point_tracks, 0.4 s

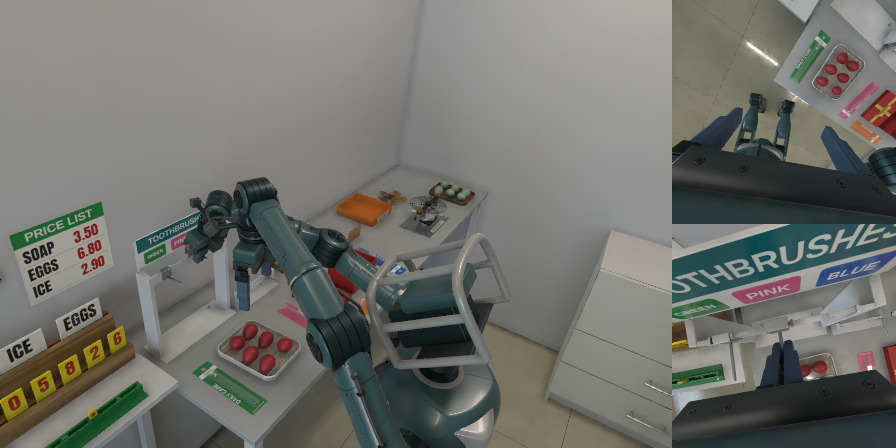R -374 91 1281, -42 65 64, 55 -38 74, 4. L -164 128 965, -8 86 50, 23 -47 85, 110. Base. Camera 1040, 8 -86 -50
0: (208.7, 228.2, 1.204)
1: (194.5, 258.2, 1.272)
2: (201.1, 254.4, 1.290)
10: (254.3, 235.6, 0.905)
11: (266.0, 267.7, 1.020)
12: (242.4, 305.0, 0.910)
base: (0.000, 0.000, 0.000)

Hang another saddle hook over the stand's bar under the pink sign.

0: (208.8, 235.8, 1.217)
1: (195.2, 264.7, 1.286)
2: (200.9, 261.4, 1.301)
10: (254.3, 235.6, 0.905)
11: (266.0, 267.7, 1.021)
12: (242.5, 305.0, 0.910)
